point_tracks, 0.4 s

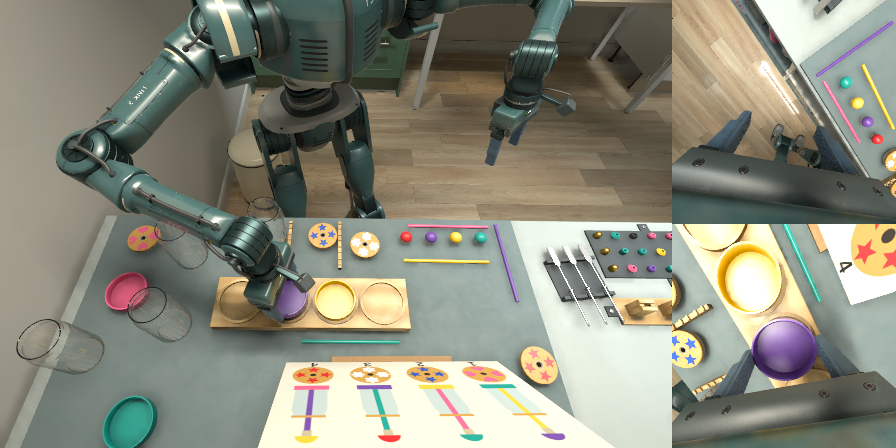R -102 143 682, 16 56 81, -26 82 -51, 83. L 389 -174 784, 10 64 76, -75 56 -37, 88. Base. Camera 726, 2 -53 -84
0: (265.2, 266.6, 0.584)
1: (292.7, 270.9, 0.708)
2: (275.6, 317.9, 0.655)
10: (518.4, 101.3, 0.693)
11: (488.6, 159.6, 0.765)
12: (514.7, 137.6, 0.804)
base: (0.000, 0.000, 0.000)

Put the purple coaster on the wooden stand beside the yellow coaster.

0: (266.1, 269.8, 0.592)
1: (292.3, 275.7, 0.713)
2: (277.1, 317.5, 0.666)
10: (518.2, 101.2, 0.693)
11: (488.5, 159.5, 0.765)
12: (514.6, 137.6, 0.804)
